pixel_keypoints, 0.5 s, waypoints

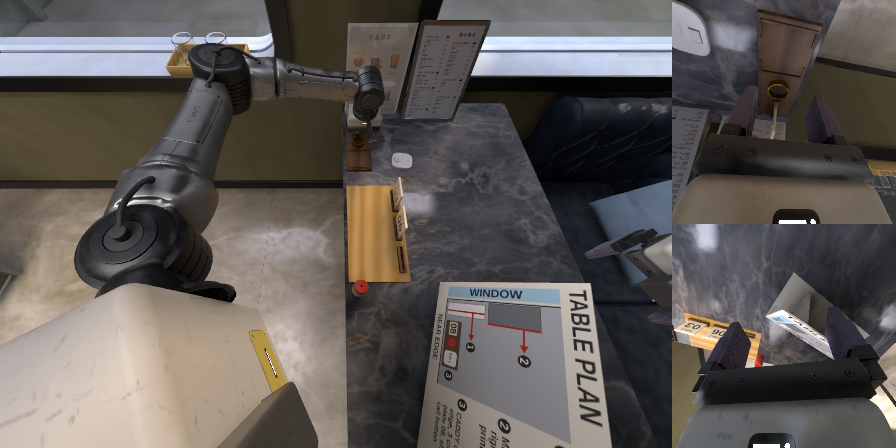R 439 82 329, 21 31 93, 45 81 -37, 94. L 81 -286 718, 1 26 97, -100 -1 1, 60. Base. Camera 1414, 0 -41 -91

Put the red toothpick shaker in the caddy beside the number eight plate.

R891568499 L530390404510429416540429416 B500500500
